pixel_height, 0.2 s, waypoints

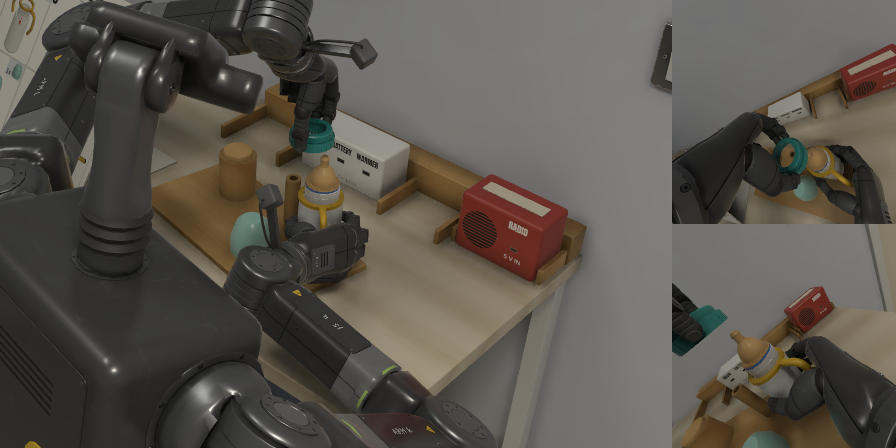R 42 881 1258, -13 31 94, 99 0 14, 51, tips 15 13 124, 21 79 125, 4 80 125, -12 80 121, -27 75 109. L 22 745 1269, -1 100 -1, -35 -1 -94, 51, tips 15 -13 124, 24 -80 126, 6 -79 126, -10 -42 56, -22 -41 51. Base. Camera 957, 4 57 82, 100 -7 0

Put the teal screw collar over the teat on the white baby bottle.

R319221075500500500485t500529494i499485498m501488497r501496500l500500500 L325151185501485500485t502470494i498516498m500515496r500500500l501501500 B500500500
